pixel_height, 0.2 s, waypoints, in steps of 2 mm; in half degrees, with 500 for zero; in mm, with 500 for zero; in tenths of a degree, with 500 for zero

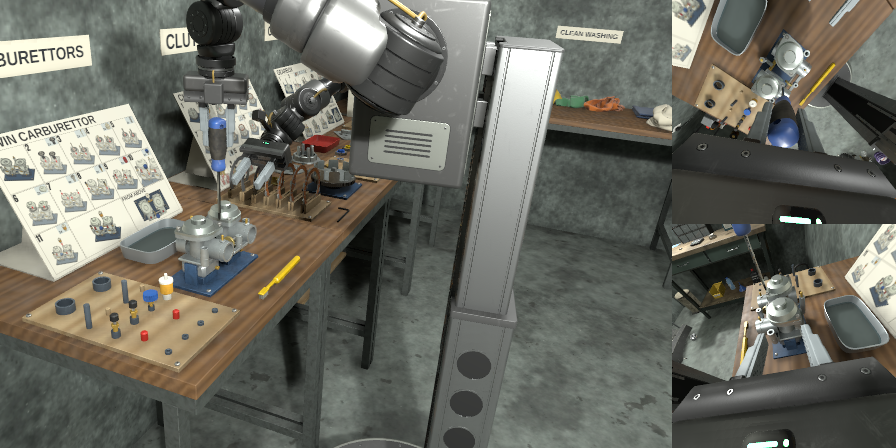R -173 420 1186, -33 42 -84, -93 0 37, 48. L -205 283 1024, 0 100 4, 100 0 4, 33. Base. Camera 1428, 3 40 92, 100 -6 0

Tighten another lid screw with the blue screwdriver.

R247180504 L216139571500441500467 B500500500
